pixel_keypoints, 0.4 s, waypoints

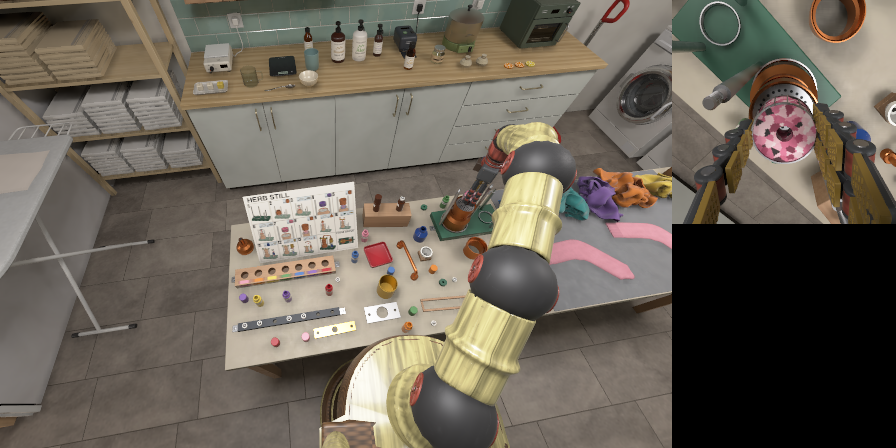R 528 -112 1097, 0 54 84, -52 72 -46, 53. Base. Camera 1895, 0 -53 -85

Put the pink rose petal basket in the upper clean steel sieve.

R647424501636448498631464503 B500500500
